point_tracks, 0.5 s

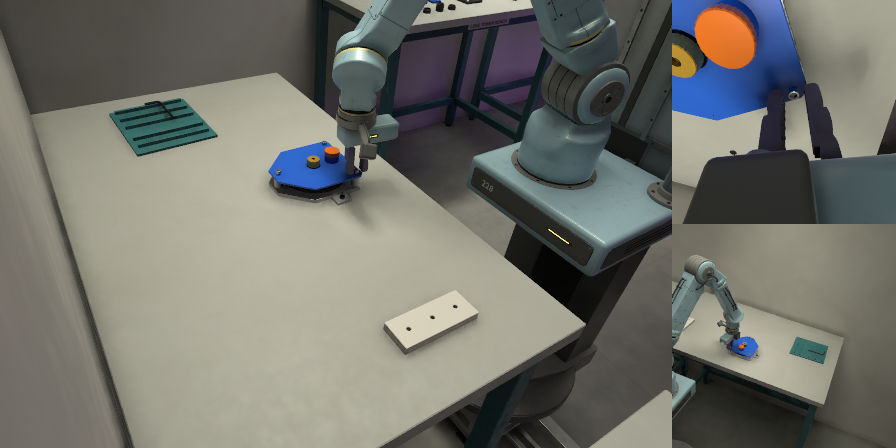R 30 -106 928, -5 78 62, 92 -22 34, 17. Base. Camera 543, 6 -78 -62
0: (356.2, 104.9, 0.853)
1: (342.2, 167.2, 0.921)
2: (360.6, 163.6, 0.934)
base: (0.000, 0.000, 0.000)

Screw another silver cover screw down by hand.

0: (361.0, 106.5, 0.849)
1: (356.4, 172.5, 0.910)
2: (355.3, 161.5, 0.939)
